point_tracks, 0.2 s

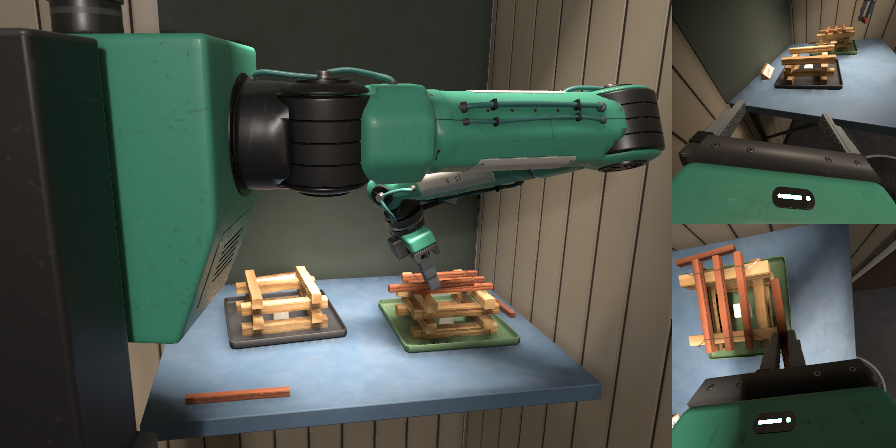R 182 108 1039, 40 85 34, 22 27 -94, 12. L -474 127 1096, 83 11 55, 43 51 -75, 110. Base. Camera 510, 0 -97 -25
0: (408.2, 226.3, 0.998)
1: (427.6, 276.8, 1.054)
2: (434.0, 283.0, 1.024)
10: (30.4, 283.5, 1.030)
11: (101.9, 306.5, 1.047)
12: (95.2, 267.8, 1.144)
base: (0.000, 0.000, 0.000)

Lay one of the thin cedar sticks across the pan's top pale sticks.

0: (378.1, 220.3, 1.013)
1: (399.6, 271.0, 1.065)
2: (403.1, 274.9, 1.046)
10: (30.3, 283.6, 1.030)
11: (101.8, 306.6, 1.047)
12: (95.1, 267.8, 1.144)
